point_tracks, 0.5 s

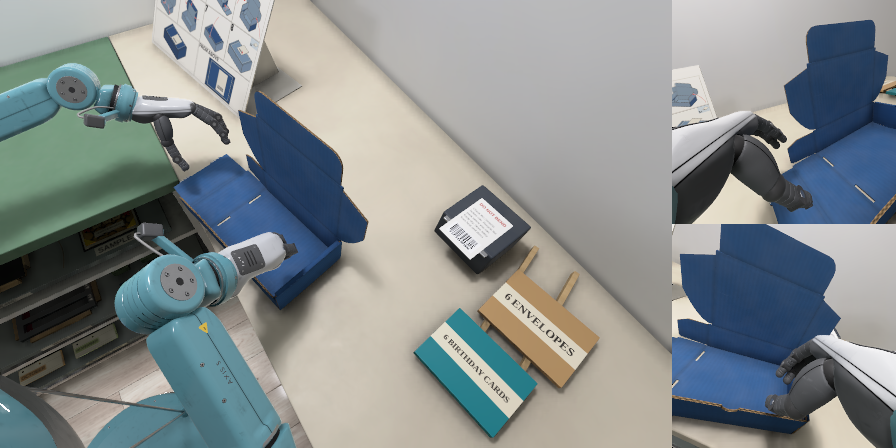R -120 56 599, -11 19 98, 90 -40 18, 29, tips 16 25 124, 22 68 125, 5 68 126. L -259 -144 717, 42 71 56, -80 59 -15, 78, tips 15 0 125, 21 -93 126, 4 -93 125. Base. Camera 644, 2 -51 -86
0: (253.9, 248.2, 0.482)
1: (247.6, 263.4, 0.595)
2: (275.4, 250.9, 0.604)
3: (0.016, 0.025, 0.124)
4: (0.022, 0.068, 0.125)
5: (0.005, 0.068, 0.126)
10: (160.7, 93.9, 0.650)
11: (181.4, 163.8, 0.710)
12: (223.8, 135.9, 0.724)
13: (0.015, 0.000, 0.125)
14: (0.021, -0.093, 0.126)
15: (0.004, -0.093, 0.125)
base: (0.000, 0.000, 0.000)

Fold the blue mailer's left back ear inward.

0: (239.1, 239.5, 0.488)
1: (229.5, 269.2, 0.590)
2: (253.9, 250.6, 0.608)
3: (0.016, 0.024, 0.124)
4: (0.021, 0.069, 0.125)
5: (0.005, 0.069, 0.126)
10: (195.3, 105.2, 0.702)
11: (216.5, 171.0, 0.724)
12: (250.2, 144.8, 0.775)
